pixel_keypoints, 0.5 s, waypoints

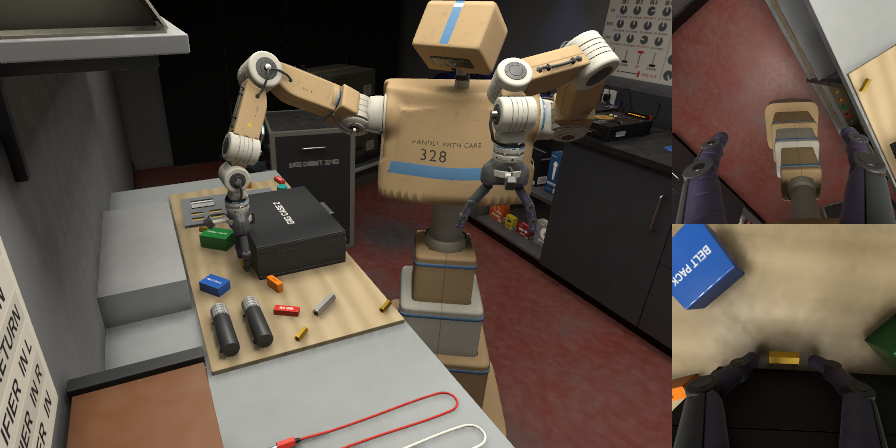R -248 94 1279, 1 90 44, -39 -41 82, 56, tips 0 -37 146, 0 36 147. L 342 1 1020, 1 89 45, -99 -6 13, 126, tips 0 75 146, 0 -74 147. Base. Camera 686, -1 -90 -45

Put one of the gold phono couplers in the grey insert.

R402492501410561504403543498t500507500i500493500 L667420500624496500694502500 B500500500
